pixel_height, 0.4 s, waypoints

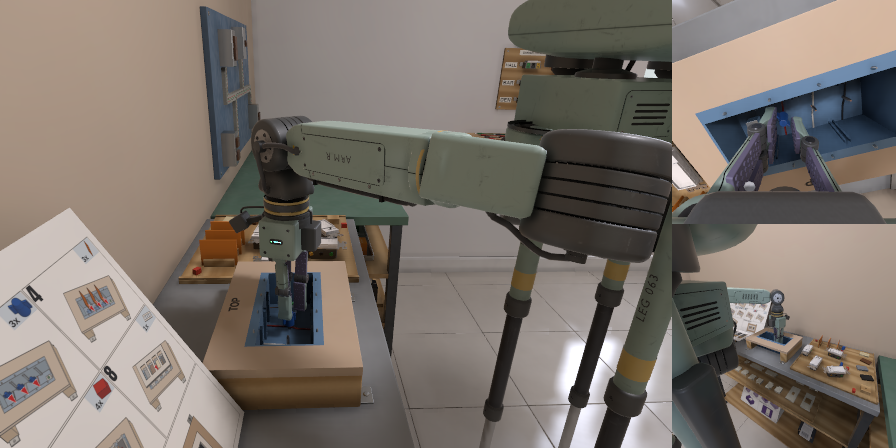R -65 354 561, 0 100 0, -25 0 -97, 19. Base. Camera 405, 1 37 93, 100 -2 0

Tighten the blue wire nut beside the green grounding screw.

R287306045500485500481 B500500500
